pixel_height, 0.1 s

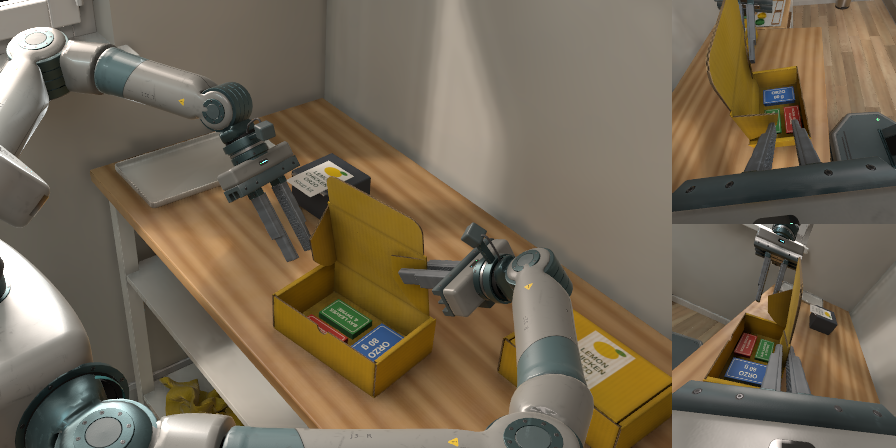R 145 874 1075, -57 50 65, 66 -19 73, 8. L -35 888 1150, 48 77 -43, -67 0 -74, 30. Base. Camera 1034, 2 59 81, 100 -3 0

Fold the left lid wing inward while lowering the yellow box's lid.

R405279155516500486493 L293258129500500500499 B500500500
